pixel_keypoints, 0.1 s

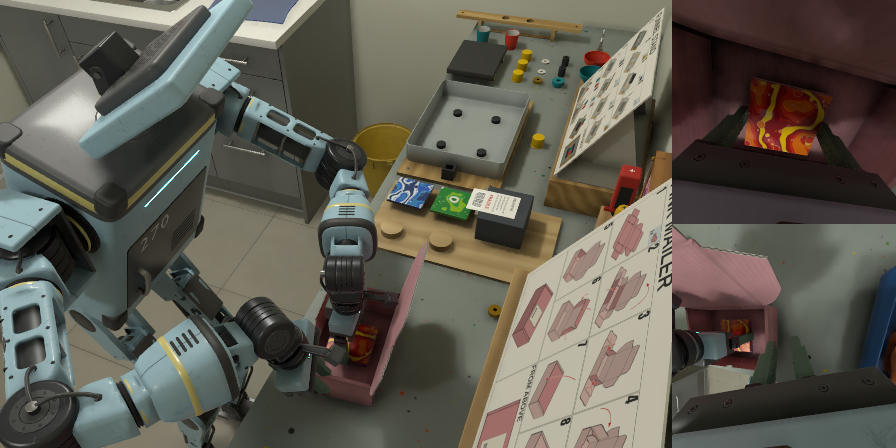R -23 267 1038, 39 55 73, -8 82 -57, 20. L 32 242 1268, 7 72 69, -30 68 -67, 94. Base. Camera 1085, -7 -71 -70

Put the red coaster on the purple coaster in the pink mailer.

L512616501505708496524634505
